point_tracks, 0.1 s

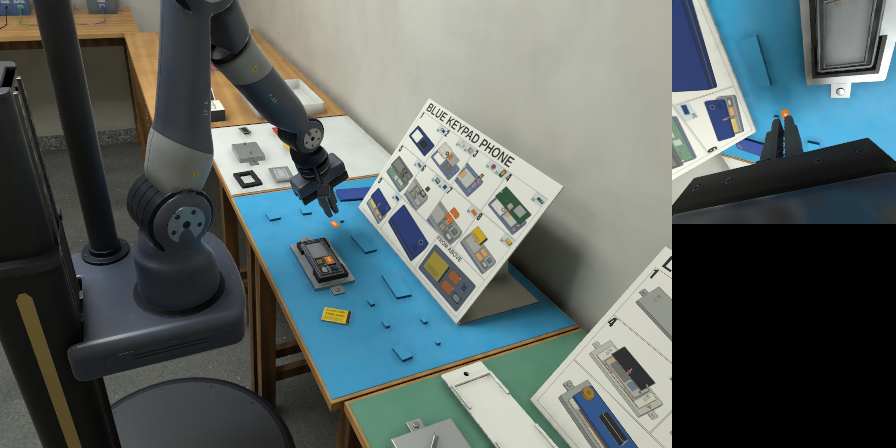R -12 -32 1153, 25 64 73, -82 54 -20, 5. Base. Camera 1460, 7 -83 -55
0: (314.8, 169.3, 1.065)
1: (334.5, 205.2, 1.155)
2: (325.0, 211.3, 1.150)
base: (0.000, 0.000, 0.000)

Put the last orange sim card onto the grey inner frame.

0: (315.0, 169.4, 1.067)
1: (334.9, 205.3, 1.157)
2: (324.6, 211.9, 1.151)
